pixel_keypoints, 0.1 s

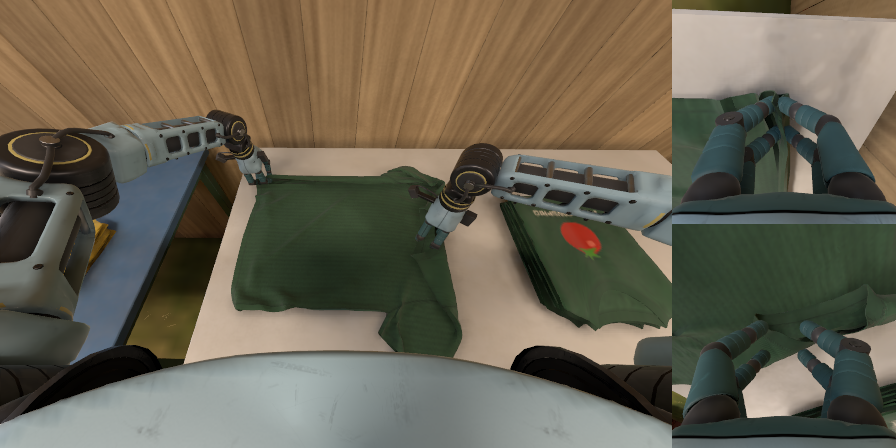R 238 25 568, 0 53 85, 56 -71 44, 32, tips 19 -24 131, 19 24 131, -19 24 131, -19 -24 131. L -236 -152 732, 9 34 94, 1 -94 34, 0, tips 19 0 129, 19 -12 133, -19 -7 132, -19 4 131. Base. Head 0 58. Camera 574, 0 -53 -85

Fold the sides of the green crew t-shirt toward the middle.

R613478503590533497594504508t500500500i500500500m500500500r500500500 L411395500428426500427433500t499473481i500547462m500543464r500460465 E500500
